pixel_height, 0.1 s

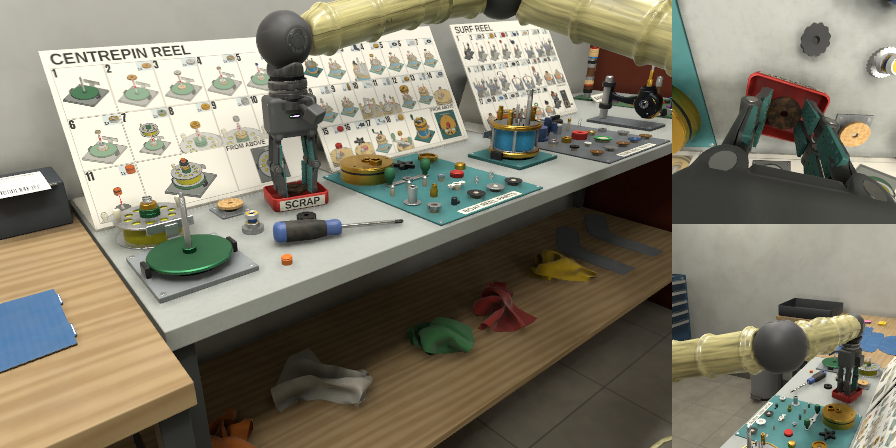R -80 274 836, 1 100 0, -93 1 -37, 40. Base. Camera 313, -1 39 92, 100 3 0

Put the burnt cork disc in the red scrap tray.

R294186029500500500491 B500500500
